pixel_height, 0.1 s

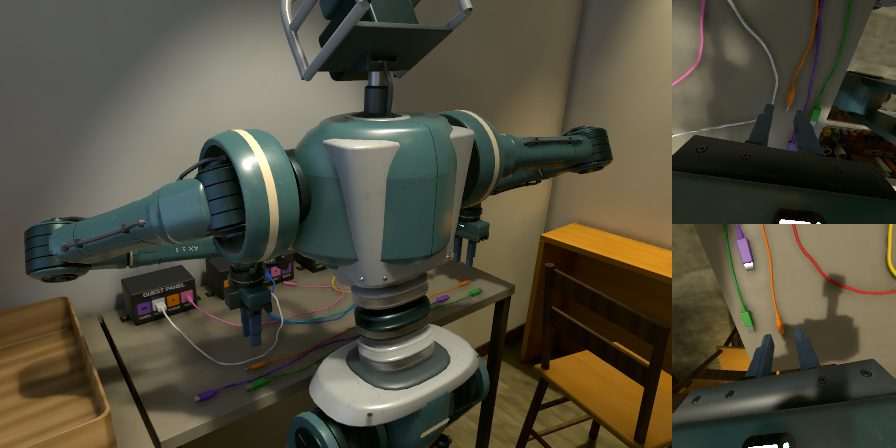R 354 534 1182, 0 100 -1, -62 0 78, 30. L -166 536 813, 0 100 0, 54 0 -84, 30. Base. Camera 609, 0 34 94, 100 -1 0

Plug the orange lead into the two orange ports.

R468260071501505499500 L255337071500495500500 B500500500
